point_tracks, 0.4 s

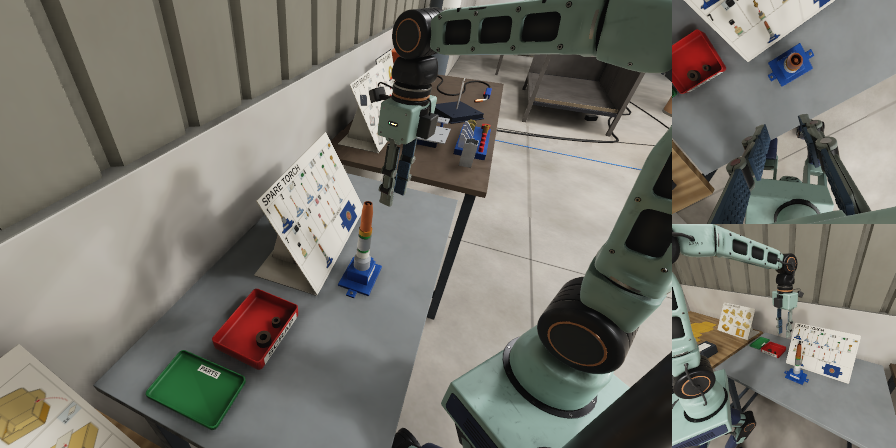R 118 -70 699, -4 78 62, 62 -47 63, 42. Base. Camera 721, 3 -78 -62
0: (403.1, 132.3, 0.624)
1: (385.1, 194.9, 0.679)
2: (401.0, 182.3, 0.719)
base: (0.000, 0.000, 0.000)

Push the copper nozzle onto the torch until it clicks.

done
